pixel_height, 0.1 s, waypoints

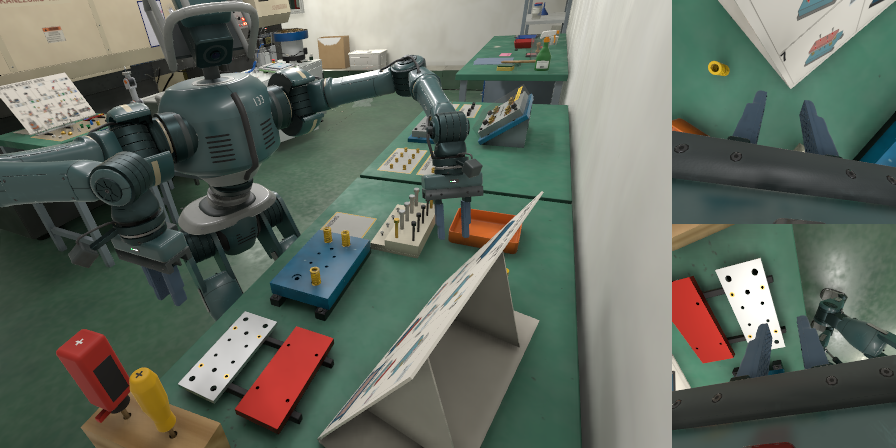R -309 402 478, 0 100 0, -90 0 44, 29. L 204 442 660, 1 93 -37, -100 2 2, 38. Base. Camera 565, -4 52 85, 100 9 0

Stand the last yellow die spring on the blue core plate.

R170293163500500500500 L474233123493484500500 B500500500
